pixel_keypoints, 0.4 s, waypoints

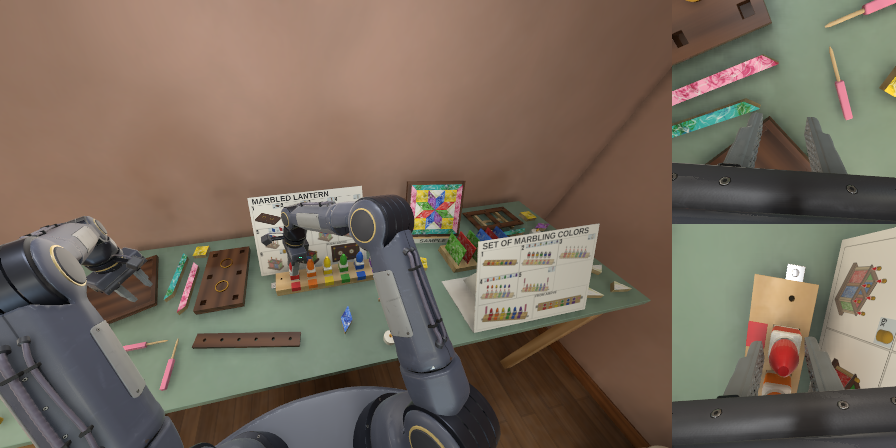R -151 150 781, -17 78 60, -43 -61 67, 38. L -563 189 642, 0 74 67, -25 65 -71, 40. Base. Camera 733, 0 -74 -67

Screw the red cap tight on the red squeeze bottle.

R451527488463568509450557491 L276558500 B500500500
